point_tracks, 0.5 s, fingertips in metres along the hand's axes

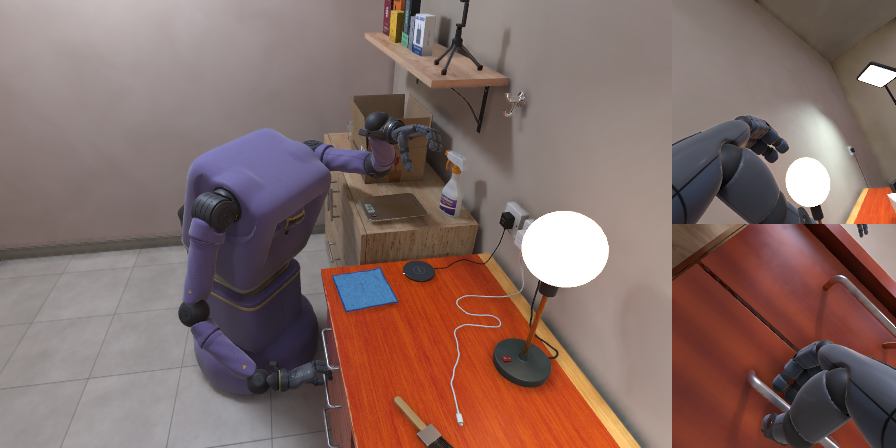R -36 477 1284, 73 50 47, 67 -67 -31, 24, tips 17 19 106, 26 59 106, 7 59 106. L 206 -164 1001, 27 88 -38, -60 46 66, 70, tips 17 3 106, 26 -83 107, 7 -83 107. Camera 1224, 1 -84 -54
0: (293.4, 363.8, 1.228)
1: (318.7, 381.1, 1.291)
2: (328.1, 373.2, 1.277)
3 thumb: (0.017, 0.019, 0.106)
4 index: (0.026, 0.059, 0.106)
5 middle: (0.007, 0.059, 0.106)
10: (404.1, 116.0, 1.047)
11: (407.3, 165.5, 1.030)
12: (434.7, 144.1, 0.971)
13 thumb: (0.017, 0.003, 0.106)
14 index: (0.026, -0.083, 0.107)
15 middle: (0.007, -0.083, 0.107)

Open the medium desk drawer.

0: (296.6, 365.2, 1.233)
1: (323.4, 380.9, 1.294)
2: (329.2, 376.0, 1.285)
3 thumb: (0.017, 0.028, 0.106)
4 index: (0.026, 0.049, 0.106)
5 middle: (0.007, 0.049, 0.106)
10: (404.1, 116.1, 1.047)
11: (407.3, 165.5, 1.030)
12: (434.6, 144.2, 0.971)
13 thumb: (0.017, 0.002, 0.105)
15 middle: (0.007, -0.084, 0.107)
